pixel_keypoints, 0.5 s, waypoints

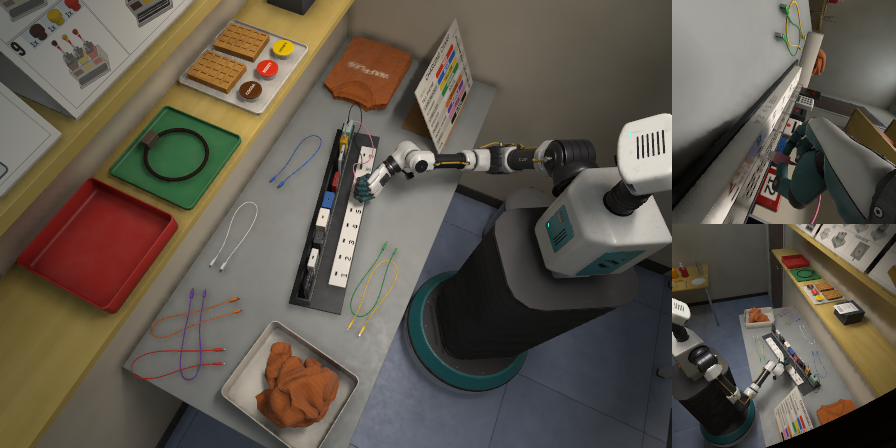R 59 -119 1486, -88 8 46, -15 88 -44, 5, tips 18 33 106, 18 59 108, 6 45 63, -10 43 57, -22 41 51. Base. Camera 1352, 2 -45 -89

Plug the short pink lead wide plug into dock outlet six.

R548443508516448505515453508t500503498i501495497m500500500r500500499l500500500 B500500500
